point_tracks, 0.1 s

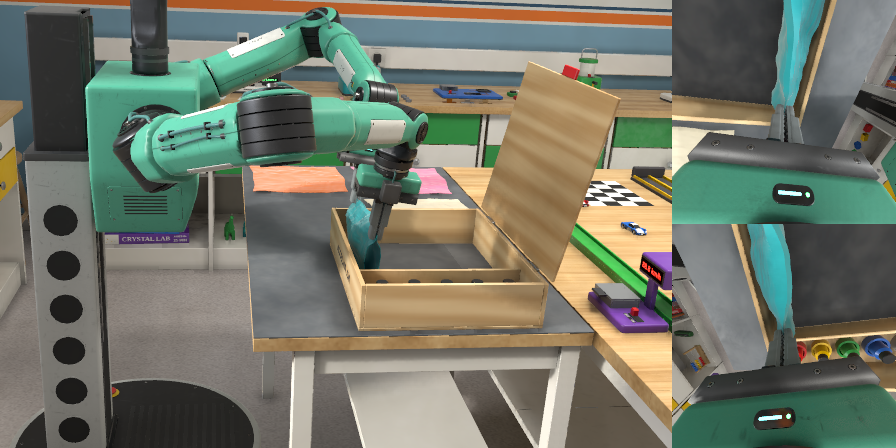R 73 15 1502, -20 90 39, 97 14 18, 2. L 44 -56 1712, -19 96 22, -97 -15 -19, 2. Base. Camera 628, 5 -94 -33
0: (389.5, 171.2, 1.456)
1: (368.9, 230.4, 1.500)
2: (380.5, 232.1, 1.504)
10: (367.2, 140.5, 1.685)
11: (350.8, 195.5, 1.710)
12: (361.0, 197.1, 1.714)
base: (0.000, 0.000, 0.000)

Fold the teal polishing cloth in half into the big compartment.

0: (398.1, 176.9, 1.462)
1: (376.0, 235.3, 1.506)
2: (386.3, 237.1, 1.510)
10: (375.0, 145.5, 1.692)
11: (357.6, 199.9, 1.715)
12: (366.9, 201.6, 1.719)
